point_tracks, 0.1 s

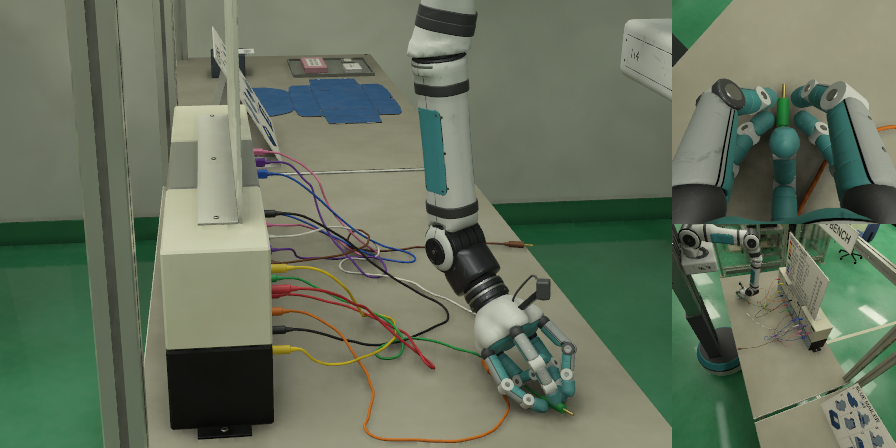R 290 234 1382, 47 82 -33, -79 56 25, 26, tips 0 -24 147, 23 -8 147, 12 13 147, 13 -17 93, -16 -7 147. Base. Camera 716, 0 -94 -35
0: (502.4, 320.4, 1.421)
1: (563.6, 386.6, 1.376)
2: (534.7, 404.3, 1.388)
3: (0.000, -0.024, 0.147)
4: (0.023, -0.008, 0.147)
5: (0.012, 0.013, 0.147)
6: (0.013, -0.017, 0.093)
7: (-0.016, -0.007, 0.147)
base: (0.000, 0.000, 0.000)

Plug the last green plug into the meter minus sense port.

0: (503.2, 323.0, 1.421)
1: (561.7, 391.1, 1.378)
2: (537.6, 405.7, 1.387)
5: (0.002, 0.007, 0.140)
6: (0.013, -0.017, 0.094)
7: (-0.006, 0.001, 0.140)
